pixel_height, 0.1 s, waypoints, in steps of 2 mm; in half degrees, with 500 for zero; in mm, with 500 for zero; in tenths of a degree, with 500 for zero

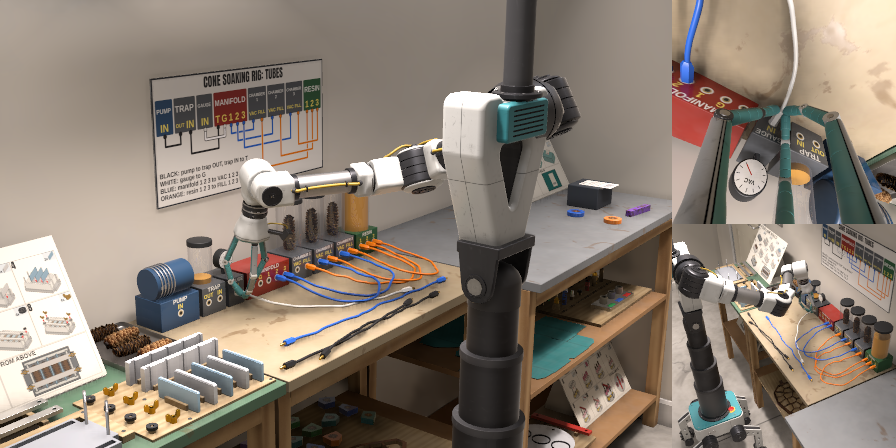R -220 744 2097, -16 98 13, -63 0 -78, 4, tips 0 -14 199, 6 1 201, -3 5 198. Base. Camera 1634, 0 26 96, 100 0 0

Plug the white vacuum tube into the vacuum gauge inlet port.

R244292444500501500496t500508498i486494494m502496498 B500500500
